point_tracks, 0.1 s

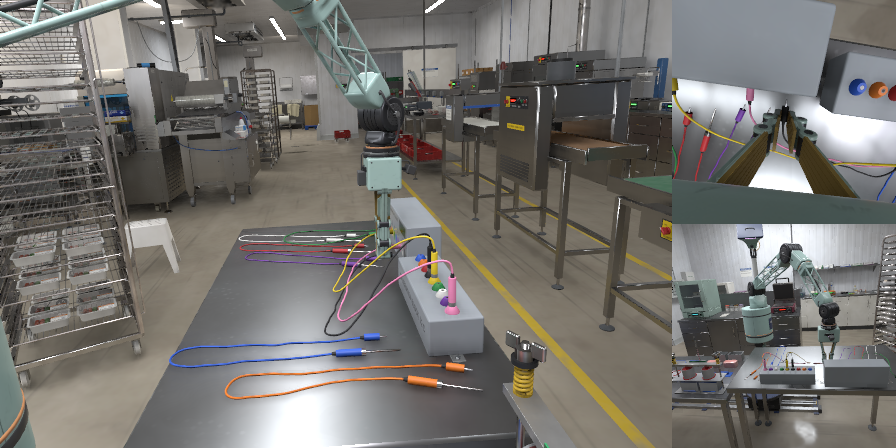R 121 64 1222, 4 97 26, 4 25 -97, 12. Base. Camera 473, -6 -96 -27
0: (381.3, 202.2, 1.192)
1: (381.1, 245.7, 1.238)
2: (382.8, 249.5, 1.207)
base: (0.000, 0.000, 0.000)

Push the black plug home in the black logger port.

0: (384.5, 202.9, 1.191)
1: (385.1, 246.7, 1.233)
2: (386.1, 249.3, 1.214)
